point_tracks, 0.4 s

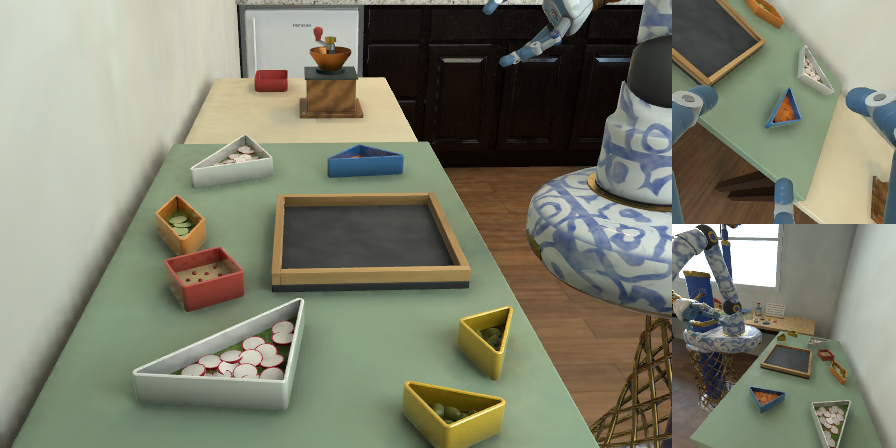R 297 -317 1133, -87 49 4, -27 -54 80, 108, tips 0 -64 147, 53 31 147, -53 31 147. Base. Camera 459, 1 -90 -43
0: (568.9, 4.0, 1.128)
1: (525.8, 51.5, 1.082)
2: (490.3, 27.7, 1.184)
3: (0.000, -0.064, 0.147)
4: (0.053, 0.031, 0.147)
5: (-0.053, 0.031, 0.147)
base: (0.000, 0.000, 0.000)

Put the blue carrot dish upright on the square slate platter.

0: (501.5, -1.6, 1.177)
1: (460.7, 59.7, 1.184)
2: (443.1, 36.1, 1.258)
3: (0.000, -0.052, 0.147)
4: (0.039, 0.022, 0.147)
5: (-0.038, 0.022, 0.147)
